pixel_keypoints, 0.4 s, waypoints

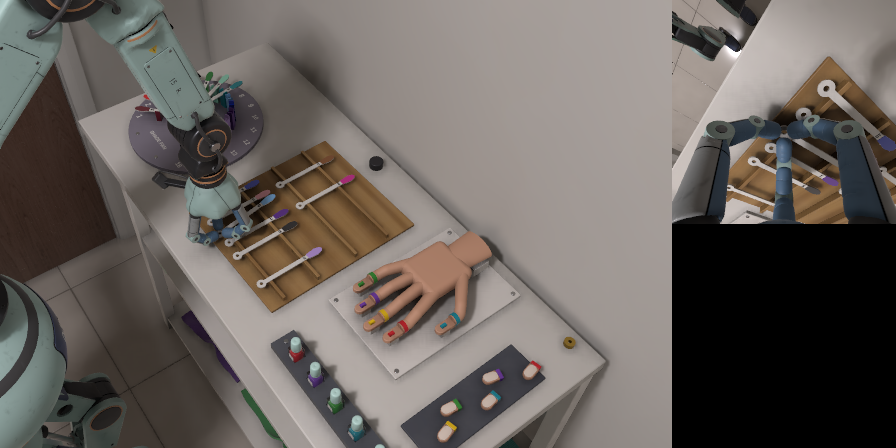R -203 17 1299, 0 63 78, 70 -56 45, 9, tips 0 -12 135, 11 6 134, -11 6 134. Base. Camera 1829, 0 -64 -77

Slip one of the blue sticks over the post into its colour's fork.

R374432488379506490387497487t500503496i496498496m504498496 B500500500
